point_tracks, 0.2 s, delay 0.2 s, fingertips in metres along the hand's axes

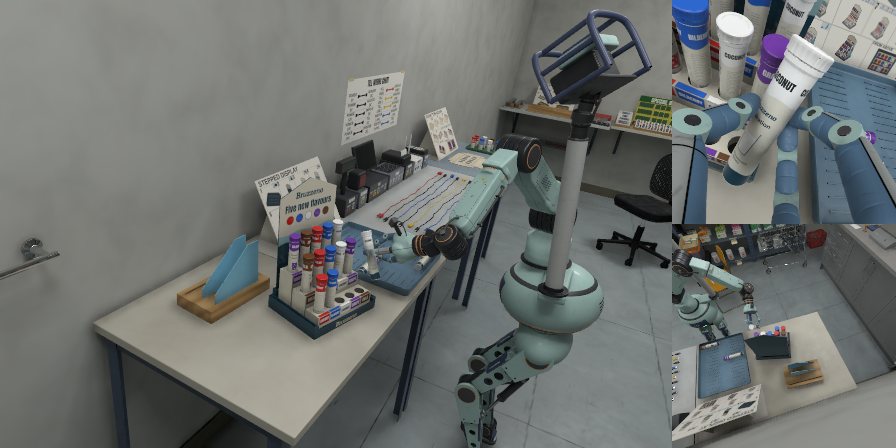R 114 79 1448, -75 12 65, 64 -13 76, 18, tips 0 -29 149, 7 8 148, -7 8 147. Base. Camera 853, 11 -90 -41
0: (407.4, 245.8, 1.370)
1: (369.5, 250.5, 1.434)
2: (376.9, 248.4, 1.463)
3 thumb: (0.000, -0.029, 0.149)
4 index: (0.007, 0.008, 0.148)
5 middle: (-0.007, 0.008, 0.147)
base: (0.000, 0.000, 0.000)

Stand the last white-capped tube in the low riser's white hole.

0: (392.5, 270.1, 1.377)
1: (350.6, 265.3, 1.401)
2: (352.8, 262.2, 1.421)
3 thumb: (0.000, -0.002, 0.137)
4 index: (0.003, -0.009, 0.143)
5 middle: (-0.003, -0.009, 0.140)
